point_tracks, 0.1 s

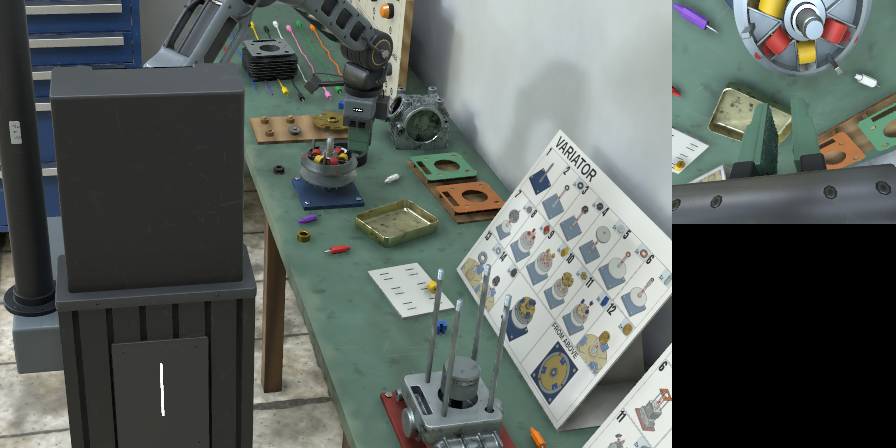R 44 -154 1884, -5 85 53, 20 -51 84, 16. Base. Camera 946, 6 -86 -50
0: (363.1, 80.9, 1.821)
1: (357.0, 144.4, 1.870)
2: (360.5, 136.0, 1.899)
base: (0.000, 0.000, 0.000)

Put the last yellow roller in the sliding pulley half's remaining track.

0: (376.2, 97.8, 1.788)
1: (369.9, 164.1, 1.829)
2: (371.7, 151.6, 1.872)
